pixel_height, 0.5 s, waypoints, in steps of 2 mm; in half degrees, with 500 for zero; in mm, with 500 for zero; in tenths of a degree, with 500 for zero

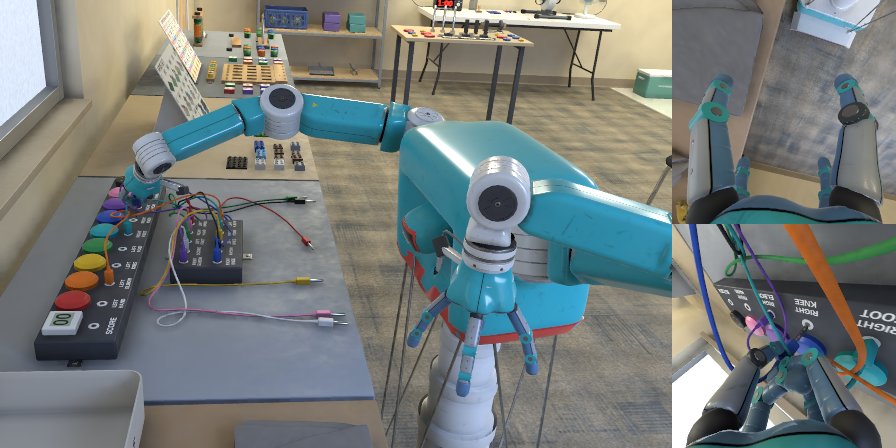R -424 619 1468, -37 70 61, -75 16 -64, 7, tips 0 -8 126, -12 0 96, 0 13 122, 18 0 75. L 198 481 705, 0 100 0, 31 0 95, 126, tips 0 73 123, 73 0 123, 0 -73 123, -73 0 123. Base. Camera 1506, 3 41 91, 100 -6 0

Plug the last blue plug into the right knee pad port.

R134197440498500503493t500522484i494500488m500478486r500500504 L471351513500499500500 B500500500
